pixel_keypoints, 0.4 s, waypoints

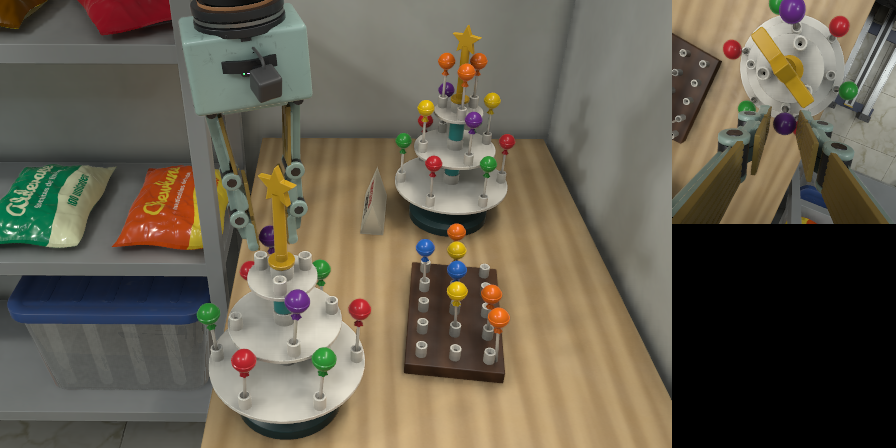R -78 -1 813, 7 83 56, -97 19 -16, 32. Base. Camera 704, 0 -82 -58

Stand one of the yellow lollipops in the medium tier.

R418336486454471487409483487
